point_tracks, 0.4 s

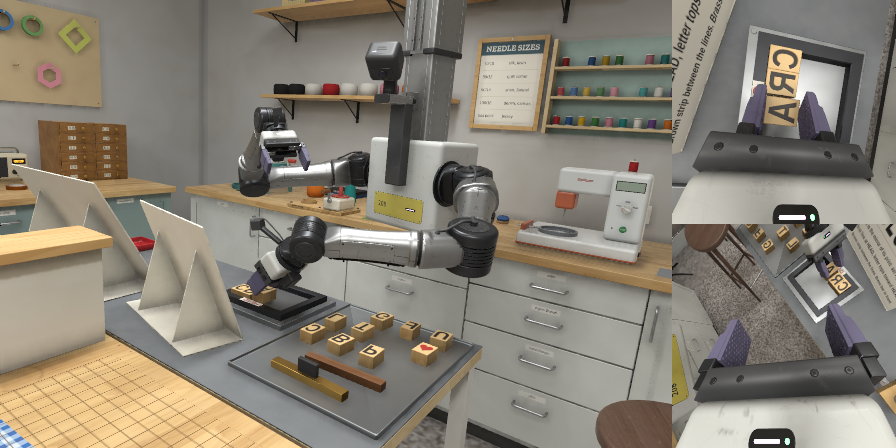R -126 -156 1215, 34 78 -53, -90 11 -42, 94. L -161 131 1034, -61 58 54, 59 -13 80, 41. Base. Camera 409, 6 -98 -20
0: (273.8, 132.2, 1.278)
1: (306.7, 162.0, 1.239)
2: (265.4, 164.6, 1.191)
10: (292.7, 252.6, 0.969)
11: (271.9, 278.9, 1.058)
12: (252.4, 285.2, 1.010)
base: (0.000, 0.000, 0.000)

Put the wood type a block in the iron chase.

10: (289.7, 258.2, 0.970)
11: (267.5, 284.6, 1.055)
12: (251.4, 290.0, 1.016)
